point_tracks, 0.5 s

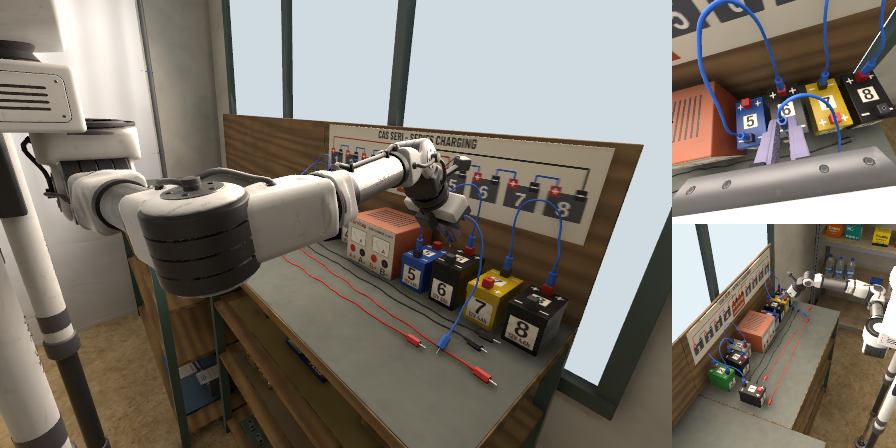R 244 19 666, 52 56 64, 61 28 -74, 13. Base. Camera 410, 4 -94 -33
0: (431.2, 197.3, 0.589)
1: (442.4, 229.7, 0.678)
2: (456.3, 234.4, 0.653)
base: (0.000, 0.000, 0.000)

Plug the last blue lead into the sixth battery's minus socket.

0: (433.6, 200.6, 0.589)
1: (447.3, 231.8, 0.675)
2: (455.8, 234.6, 0.661)
